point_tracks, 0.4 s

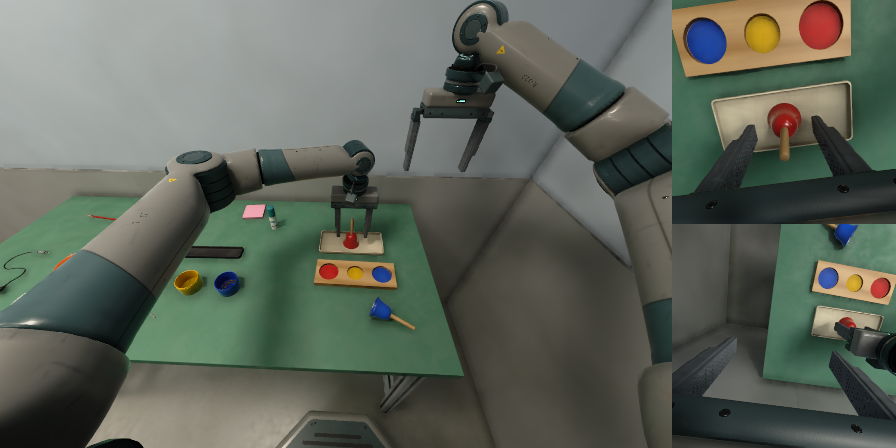R 248 -148 563, 0 73 68, -100 -3 3, 128. L 52 28 726, 0 73 68, -100 -3 3, 76. Camera 571, 0 -73 -68
0: (450.5, 113.2, 0.481)
1: (463.7, 164.7, 0.560)
2: (404.0, 163.5, 0.565)
10: (352.9, 202.2, 0.644)
11: (336.2, 231.2, 0.727)
12: (365.8, 232.1, 0.724)

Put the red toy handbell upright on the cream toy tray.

10: (354.6, 176.1, 0.585)
11: (336.3, 210.9, 0.669)
12: (368.5, 211.7, 0.665)
